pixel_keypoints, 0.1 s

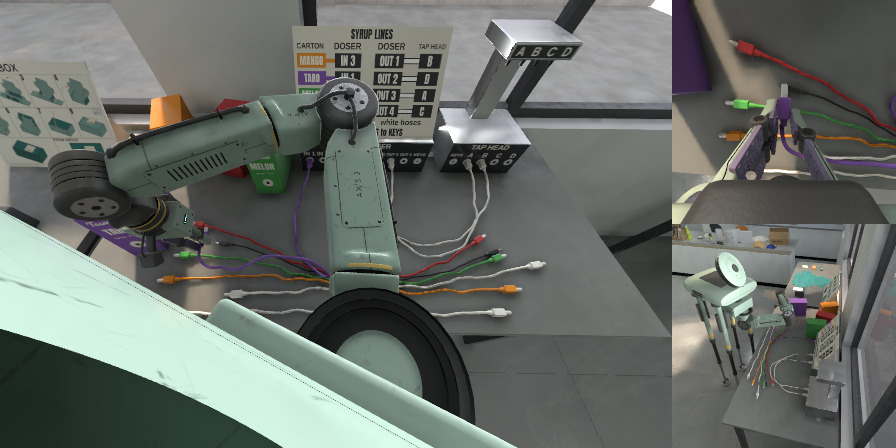R -318 37 520, -1 35 94, 100 -8 4, 15. Base. Head 24 57. Camera 548, 0 -55 -84

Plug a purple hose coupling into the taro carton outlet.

R291509477329536481342533483 B500500500 E501499
